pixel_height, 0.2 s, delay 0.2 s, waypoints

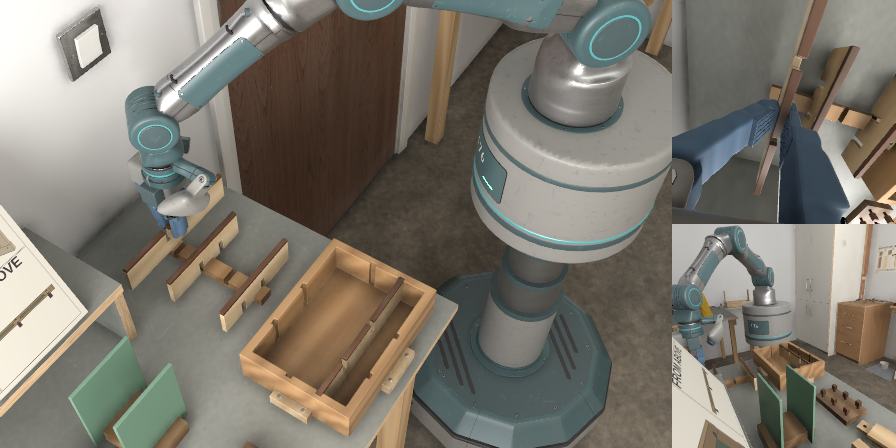R -269 1069 861, 0 100 0, 84 0 -54, 8. Base. Camera 1151, 0 78 63, 100 0 0

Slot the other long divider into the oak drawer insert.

R176204144500512500492 B501500500
